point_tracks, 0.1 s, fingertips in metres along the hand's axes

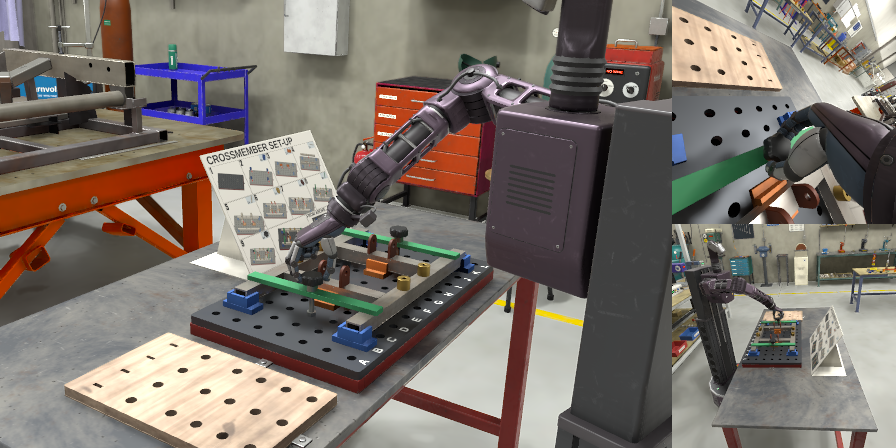R -43 94 1308, -3 95 31, -100 -1 -7, 37, tips 13 15 104, 20 64 105, 5 64 105, -8 34 55, -18 33 50. Base. Camera 588, 3 -95 -31
0: (313.1, 211.6, 1.271)
1: (327.2, 274.6, 1.310)
2: (296.2, 274.4, 1.306)
3 thumb: (0.013, 0.015, 0.104)
4 index: (0.020, 0.064, 0.105)
5 middle: (0.005, 0.064, 0.105)
6 ring: (-0.008, 0.034, 0.055)
7 little: (-0.018, 0.033, 0.050)
base: (0.000, 0.000, 0.000)

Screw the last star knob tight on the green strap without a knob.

0: (313.2, 211.9, 1.271)
1: (325.9, 274.9, 1.310)
2: (297.6, 274.7, 1.306)
3 thumb: (0.013, 0.018, 0.104)
4 index: (0.020, 0.061, 0.105)
5 middle: (0.005, 0.065, 0.105)
7 little: (-0.017, 0.033, 0.050)
